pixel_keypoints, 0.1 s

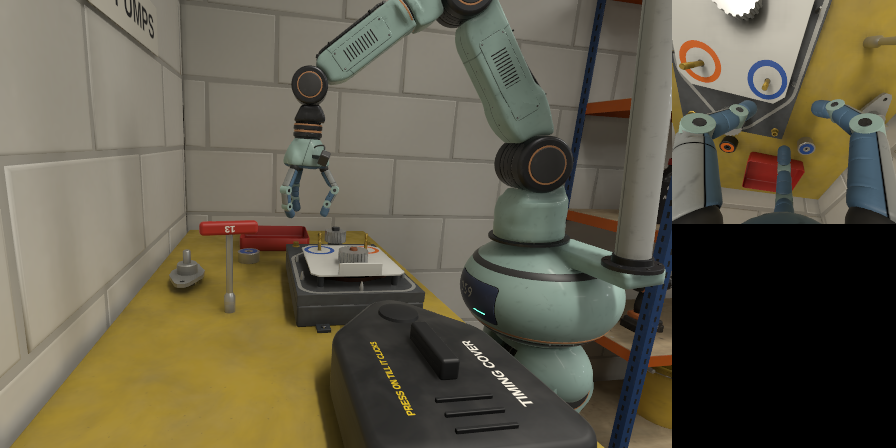R -69 -33 818, -7 97 21, -100 -8 5, 71, tips 0 -43 146, 37 22 146, -38 22 147. Base. Camera 1161, 5 -98 -21

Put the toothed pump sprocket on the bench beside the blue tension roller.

R490394448510485448464481449t500499500i501500500m500500500 B500500500
